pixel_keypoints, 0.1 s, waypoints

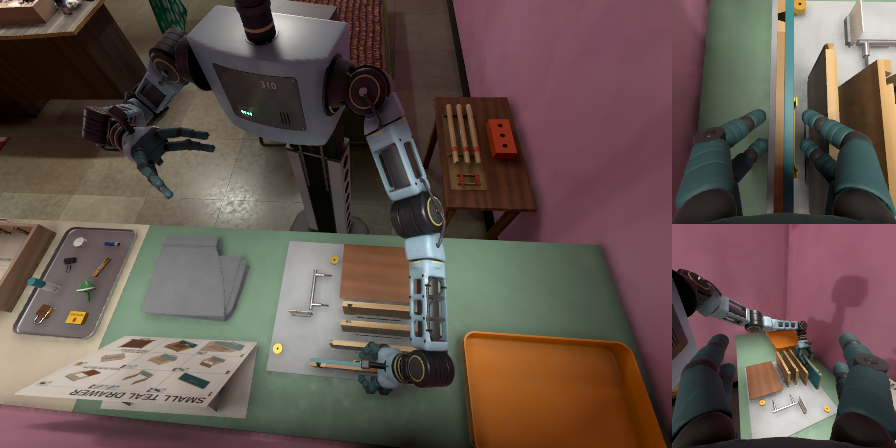R -302 -121 600, 89 40 -20, -45 79 -43, 112, tips 19 -66 131, 19 66 131, -19 66 131, -19 -66 131. L 83 362 757, -44 38 81, 9 -88 47, 36, tips 19 26 131, 19 -26 131, -19 -26 131, -19 26 131. Base. Camera 947, -6 -47 -88

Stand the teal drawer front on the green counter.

R303378500370376500326445500 L561713499532697496531727503t500495500i500506500m500506500r500494500 B500500500
